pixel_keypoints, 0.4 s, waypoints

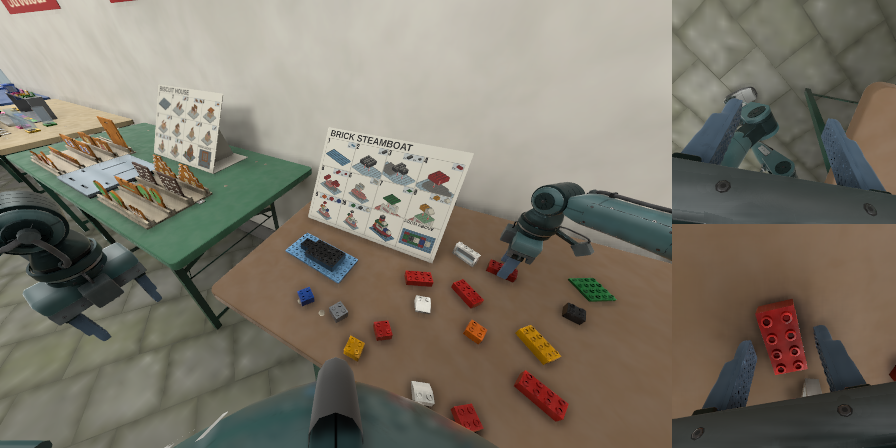R 441 109 583, -1 76 65, -61 51 -60, 53. L -366 157 398, 0 77 64, 52 -55 66, 73. Base. Head 0 40. Camera 1258, 0 -77 -64

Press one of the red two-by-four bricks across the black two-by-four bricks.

R691515513666557495664571529 L246567501321602500263664499 B500500500 E498500
